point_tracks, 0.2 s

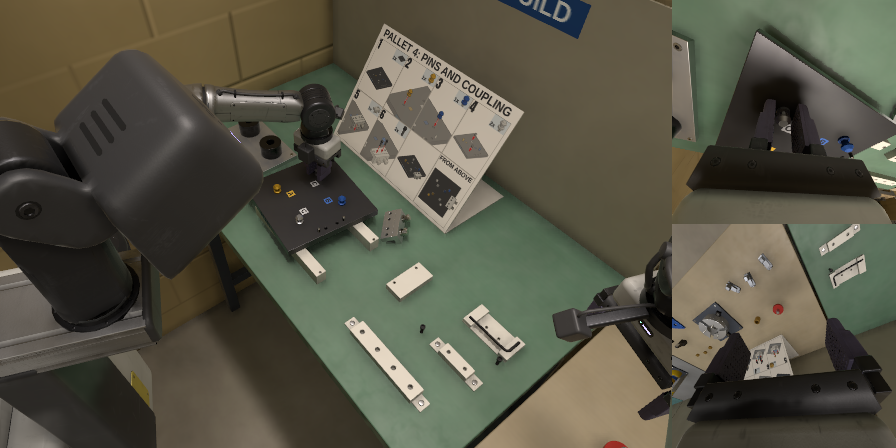R 317 148 530, 0 64 77, -26 -74 62, 94. L -41 -126 1131, 0 65 76, 78 47 -40, 23. Base. Camera 847, 0 -64 -77
0: (688.8, 301.8, 0.438)
1: (663.6, 410.8, 0.495)
2: (596.4, 314.6, 0.566)
10: (315.5, 127.3, 1.039)
11: (324.4, 172.6, 1.122)
12: (310.1, 164.6, 1.140)
base: (0.000, 0.000, 0.000)

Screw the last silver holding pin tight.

0: (688.8, 301.9, 0.438)
1: (663.6, 410.9, 0.495)
2: (596.4, 314.6, 0.566)
10: (315.5, 127.3, 1.039)
11: (326.3, 169.8, 1.128)
12: (308.1, 167.4, 1.134)
